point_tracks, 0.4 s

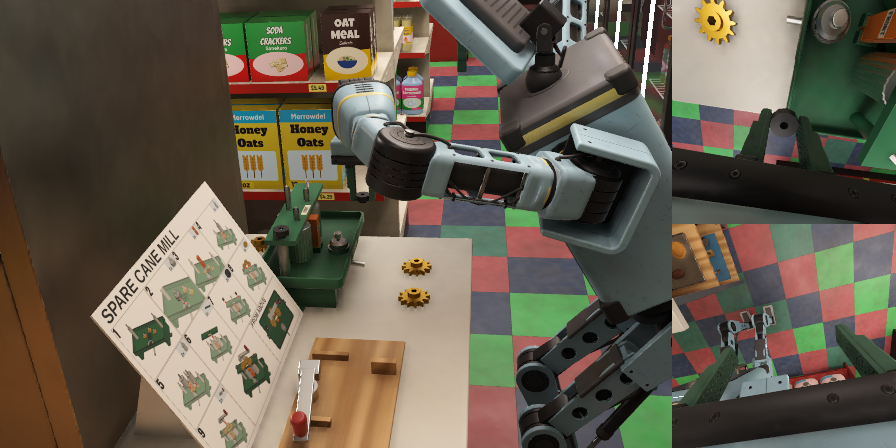R 301 -389 1774, 7 90 44, 18 -44 88, 110. L 55 -61 1533, 7 90 44, -97 -4 24, 29. Base. Camera 741, -7 -90 -44
0: (462.1, 7.4, 1.722)
1: (460.9, 66.0, 1.717)
2: (462.4, 52.5, 1.831)
10: (358.6, 138.2, 1.480)
11: (350.3, 193.1, 1.539)
12: (373.5, 193.9, 1.527)
base: (0.000, 0.000, 0.000)

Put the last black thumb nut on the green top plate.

0: (462.1, 7.4, 1.722)
1: (460.9, 66.1, 1.717)
2: (462.4, 52.6, 1.831)
10: (316.7, 115.3, 1.473)
11: (316.1, 171.4, 1.529)
12: (325.9, 171.8, 1.524)
